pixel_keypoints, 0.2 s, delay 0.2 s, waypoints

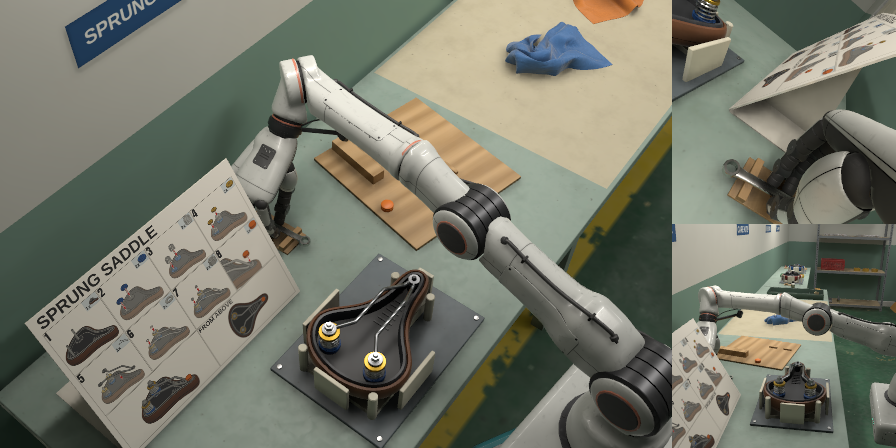R -123 -1 1591, 1 64 77, -60 62 -51, 7, tips 21 51 177, 34 78 178, 8 81 178, -14 61 79, -31 60 72. Base. Camera 1256, -1 -63 -77

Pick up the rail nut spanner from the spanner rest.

R434425485442484485436493487t504529489i497485494m499488494r500500500l501500500 B500500500
